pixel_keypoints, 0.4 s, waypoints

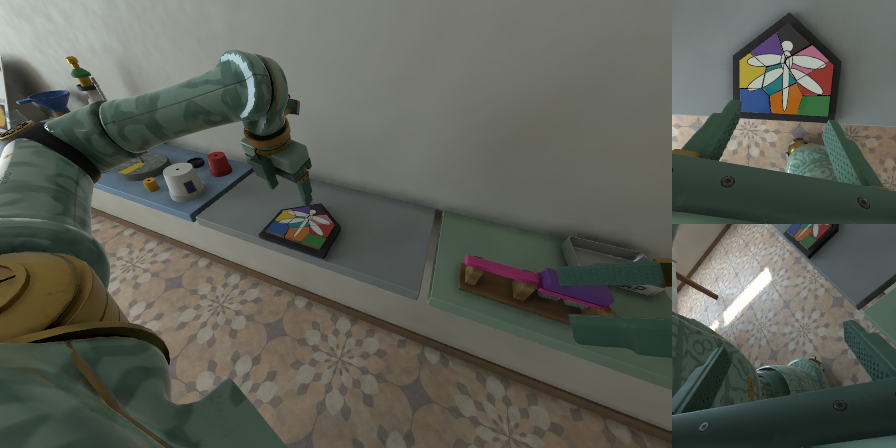R 231 69 228, -75 18 64, 62 -18 77, 110. L -95 -68 497, 7 53 84, 84 42 -34, 80. Camera 435, 0 -73 -68

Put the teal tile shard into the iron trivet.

R918613502756660502733574501 L430378442471462464432433463
